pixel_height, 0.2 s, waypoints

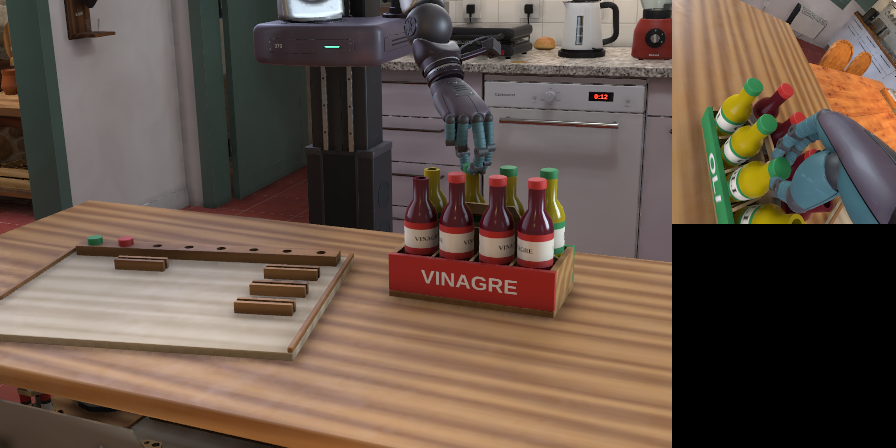R 202 339 1420, 2 100 -2, 36 -3 -93, 17, tips 13 28 123, 23 60 125, 5 61 124, -10 43 56, -22 42 51. Base. Camera 535, -1 29 96, 100 3 0

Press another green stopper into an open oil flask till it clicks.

R471163197502500501485t502517496i499492498m500493498r501499501l501499501
